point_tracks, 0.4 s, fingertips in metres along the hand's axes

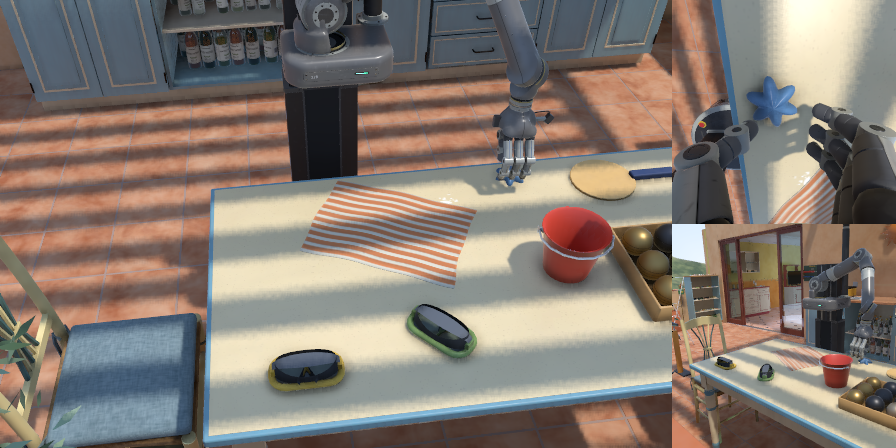R 481 -169 1857, -3 80 60, 11 60 -79, 69, tips 0 -47 176, 30 45 178, 0 45 178, -30 45 178. Camera 1203, -2 -74 -68
0: (514.7, 124.6, 1.785)
1: (501.6, 154.3, 1.892)
2: (511.6, 171.1, 1.822)
3 thumb: (0.000, -0.047, 0.176)
4 index: (0.030, 0.045, 0.178)
5 middle: (0.000, 0.045, 0.178)
6 ring: (-0.030, 0.045, 0.178)

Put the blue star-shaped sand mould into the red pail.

0: (513.9, 124.0, 1.788)
1: (506.2, 151.7, 1.900)
2: (506.8, 169.8, 1.832)
3 thumb: (0.000, -0.048, 0.176)
5 middle: (0.000, 0.046, 0.178)
6 ring: (-0.030, 0.046, 0.178)
